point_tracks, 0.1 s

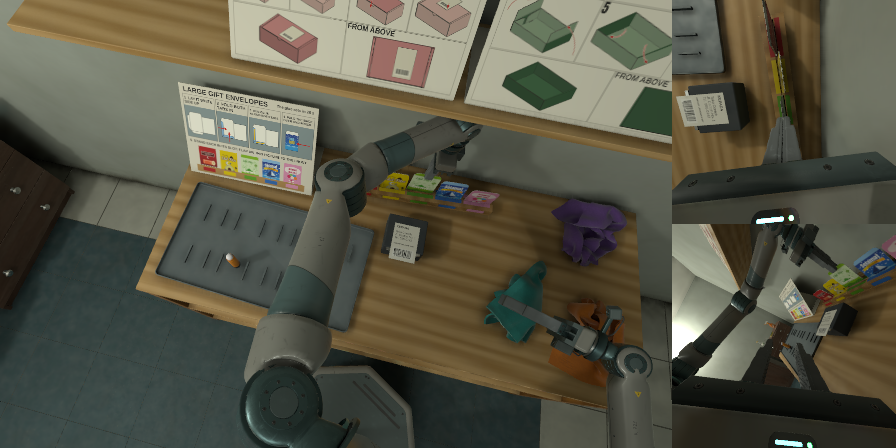R 397 180 866, -86 -44 27, 24 12 96, 40. L 277 -145 1103, -7 35 94, 17 -92 35, 0. Base. Camera 1131, 1 -36 -93
0: (558.7, 327.0, 0.833)
1: (508.7, 301.7, 0.837)
2: (503.5, 299.6, 0.895)
10: (442.3, 152.7, 0.990)
11: (428.8, 171.0, 1.106)
12: (428.2, 176.9, 1.099)
base: (0.000, 0.000, 0.000)

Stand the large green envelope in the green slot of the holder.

0: (558.9, 327.1, 0.833)
1: (508.9, 301.7, 0.837)
2: (503.6, 299.6, 0.895)
10: (445.6, 153.6, 0.991)
11: (430.1, 171.3, 1.107)
12: (429.6, 177.2, 1.100)
